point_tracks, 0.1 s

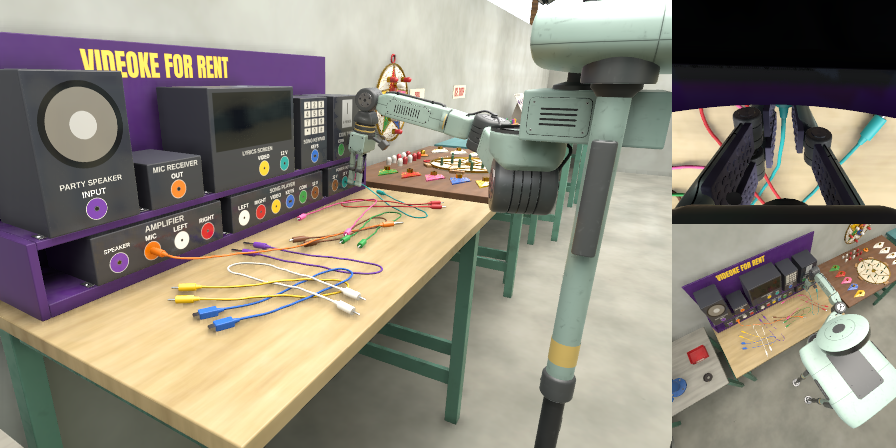R 65 -142 1432, -14 92 38, 50 -26 82, 13. Base. Camera 369, 1 -95 -31
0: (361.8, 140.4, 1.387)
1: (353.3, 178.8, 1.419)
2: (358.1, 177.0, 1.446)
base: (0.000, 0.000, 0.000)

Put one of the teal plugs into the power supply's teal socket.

0: (360.8, 140.3, 1.389)
1: (353.2, 178.4, 1.426)
2: (356.2, 177.2, 1.442)
